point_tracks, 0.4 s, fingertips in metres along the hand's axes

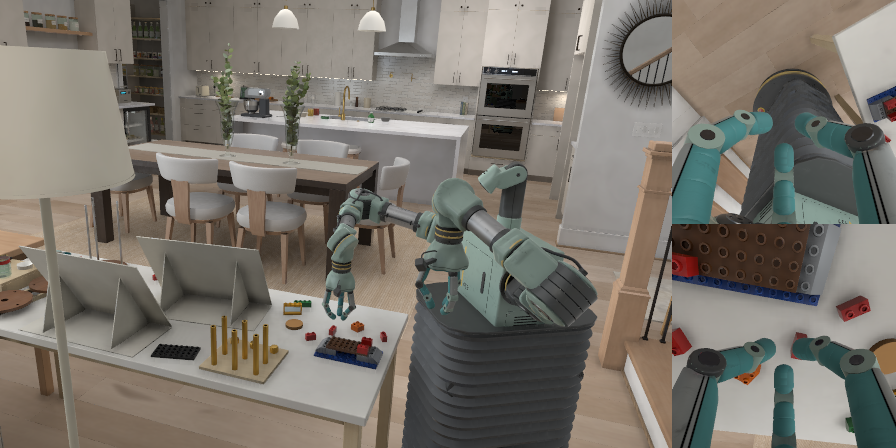R 9 284 1624, -5 96 29, -80 -21 57, 18, tips 0 -17 147, 15 9 146, -15 8 147. L 230 176 1137, -5 95 30, -96 -13 26, 24, tips 0 19 147, 18 -10 147, -18 -10 147. Base. Camera 833, 5 -95 -29
0: (339.8, 278.0, 1.590)
1: (342.8, 315.2, 1.614)
2: (333.1, 311.4, 1.635)
3 thumb: (0.000, -0.017, 0.147)
4 index: (0.015, 0.009, 0.146)
5 middle: (-0.015, 0.008, 0.147)
10: (445.8, 252.0, 1.101)
11: (429.8, 301.5, 1.143)
12: (449.9, 304.8, 1.131)
13 thumb: (0.000, 0.019, 0.147)
14 index: (0.018, -0.010, 0.147)
15 middle: (-0.018, -0.010, 0.147)
base: (0.000, 0.000, 0.000)

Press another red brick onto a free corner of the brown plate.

0: (332.3, 279.4, 1.631)
1: (336.2, 315.0, 1.660)
2: (325.3, 312.6, 1.672)
10: (445.8, 252.0, 1.101)
11: (429.6, 301.4, 1.143)
12: (450.0, 304.8, 1.131)
